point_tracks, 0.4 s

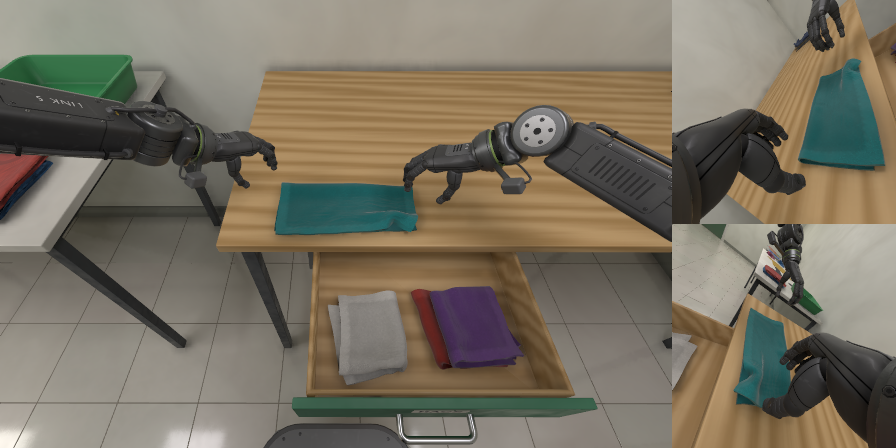R 166 -59 577, -18 58 80, -90 -42 10, 49, tips 12 8 104, 17 70 105, 4 70 105, -11 71 102, -23 73 92. L -151 -98 607, 18 47 86, -76 62 -18, 50, tips 13 -8 104, 18 -71 105, 3 -70 105, -10 -71 102, -23 -73 92. Base. Head 0 52. Camera 1319, 0 -61 -79
0: (455.5, 140.2, 0.481)
1: (441.4, 198.8, 0.573)
2: (406.7, 183.5, 0.580)
3: (0.012, 0.008, 0.104)
4: (0.017, 0.070, 0.105)
5: (0.004, 0.070, 0.105)
6: (-0.011, 0.071, 0.102)
7: (-0.023, 0.073, 0.092)
10: (228.4, 127.8, 0.503)
11: (243.2, 183.5, 0.600)
12: (271.8, 162.4, 0.613)
13: (0.013, -0.008, 0.104)
14: (0.018, -0.071, 0.105)
15: (0.003, -0.070, 0.105)
16: (-0.010, -0.071, 0.102)
17: (-0.023, -0.073, 0.092)
base: (0.000, 0.000, 0.000)
head: (0.001, 0.909)

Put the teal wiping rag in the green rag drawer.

0: (405.4, 143.2, 0.487)
1: (406.7, 199.0, 0.580)
2: (370.5, 190.1, 0.586)
3: (0.013, 0.008, 0.104)
7: (-0.023, 0.072, 0.092)
10: (268.2, 115.5, 0.531)
11: (269.6, 171.5, 0.625)
12: (301.3, 159.0, 0.635)
14: (0.018, -0.070, 0.105)
16: (-0.010, -0.072, 0.102)
17: (-0.024, -0.072, 0.092)
head: (0.003, 0.909)
